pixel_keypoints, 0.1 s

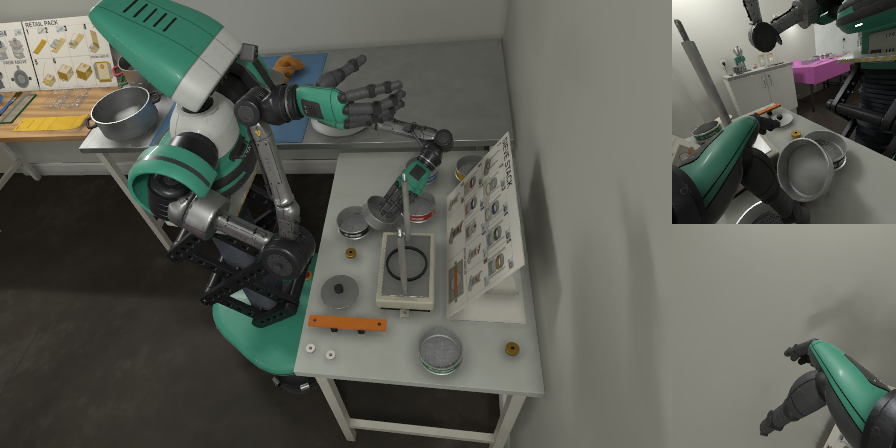R 67 -245 760, 87 -48 13, 44 62 -65, 96, tips 15 -12 123, 21 106 124, 4 106 125, -13 107 122, -28 104 102. L 157 -73 1351, -43 59 69, 48 -50 72, 96, tips 15 24 116, 21 -117 119, 4 -119 118, -13 -119 114, -27 -113 96. Base. Camera 1113, -16 -63 -76

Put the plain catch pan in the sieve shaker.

R476325500 L571425514556454512542480512t500500500i501496497r500501500l500499498
